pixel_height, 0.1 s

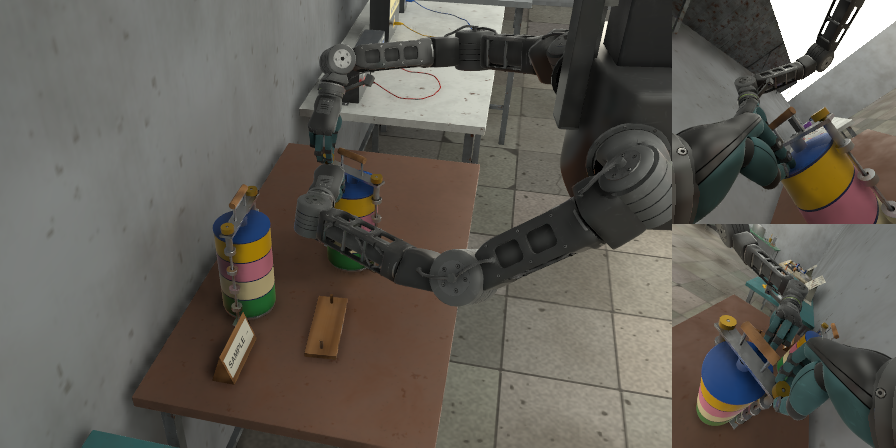R -26 852 1484, 0 100 0, -35 0 -94, 18, tips 13 31 124, 24 63 125, 6 65 125, -10 41 60. L -5 890 1386, 12 73 68, -13 68 -72, 0, tips 13 -46 120, 24 -49 125, 6 -54 127, -10 -41 63. Base. Camera 1125, -1 58 81, 100 1 0

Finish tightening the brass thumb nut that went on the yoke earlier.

R328154273499530500485t505523491i498488496m500487495r500501497 L339196220497500499500t502505502i499504498m499509496r500500499 B500500500
